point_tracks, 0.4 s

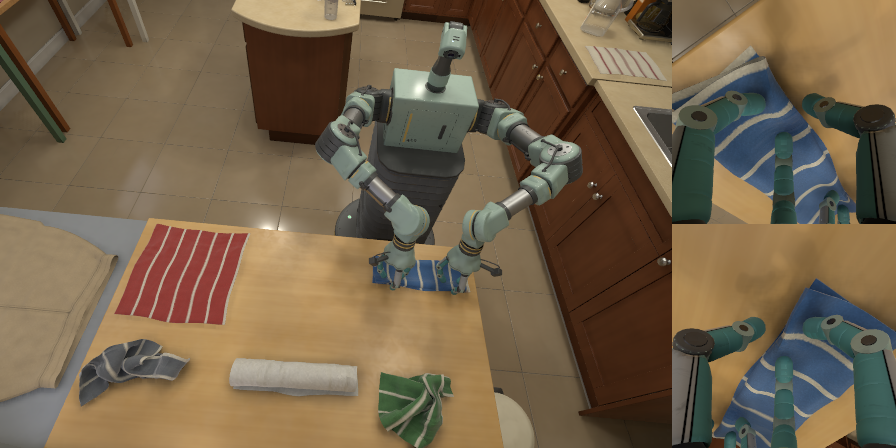R 169 164 1077, -9 73 67, 6 -67 74, 39, tips 0 -27 147, 23 14 146, -24 14 146. L 352 179 1083, -8 74 67, -5 67 -74, 38, tips 0 27 146, 23 -14 146, -24 -14 146. Base. Camera 1848, 7 -57 -82
0: (400.0, 250.4, 0.996)
1: (392.1, 285.6, 1.055)
2: (391.0, 270.3, 1.099)
3: (0.000, -0.027, 0.147)
4: (0.023, 0.014, 0.146)
5: (-0.024, 0.014, 0.146)
10: (464.7, 255.3, 1.002)
11: (453.7, 290.2, 1.061)
12: (450.0, 274.8, 1.104)
13: (0.000, 0.027, 0.146)
14: (0.023, -0.014, 0.146)
15: (-0.024, -0.014, 0.146)
base: (0.000, 0.000, 0.000)

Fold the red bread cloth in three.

0: (400.2, 246.6, 1.002)
1: (394.3, 290.6, 1.020)
2: (390.9, 271.9, 1.099)
3: (0.000, -0.043, 0.147)
4: (0.037, 0.021, 0.146)
5: (-0.037, 0.021, 0.146)
10: (464.2, 251.4, 1.009)
11: (457.3, 295.2, 1.026)
12: (449.7, 276.4, 1.104)
13: (0.000, 0.043, 0.146)
14: (0.037, -0.021, 0.146)
15: (-0.037, -0.021, 0.146)
